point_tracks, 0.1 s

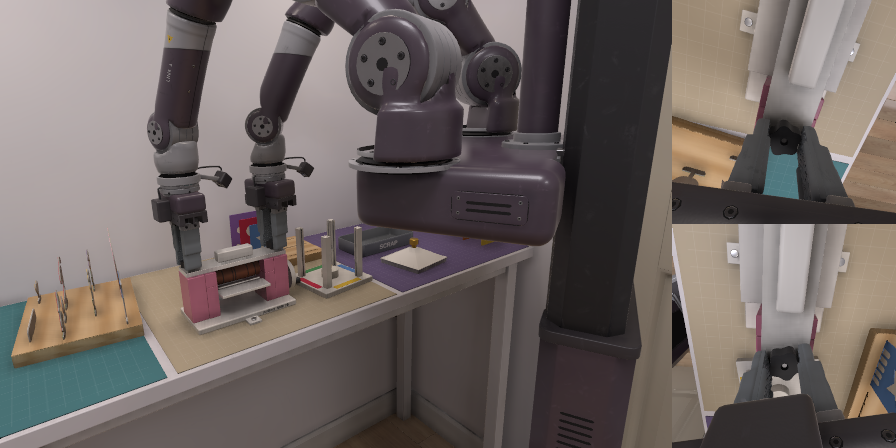R -124 33 874, 3 96 27, -77 -15 63, 27. L -262 63 782, 2 96 27, 63 19 -75, 28. Base. Camera 388, -3 -96 -27
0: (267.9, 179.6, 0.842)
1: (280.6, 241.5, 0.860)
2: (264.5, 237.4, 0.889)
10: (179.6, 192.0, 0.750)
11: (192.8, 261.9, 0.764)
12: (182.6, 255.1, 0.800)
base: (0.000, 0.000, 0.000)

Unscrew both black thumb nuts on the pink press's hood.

0: (268.2, 179.4, 0.843)
1: (277.1, 239.4, 0.873)
2: (267.5, 239.1, 0.877)
10: (179.7, 192.1, 0.749)
11: (192.6, 258.9, 0.779)
12: (183.5, 257.7, 0.786)
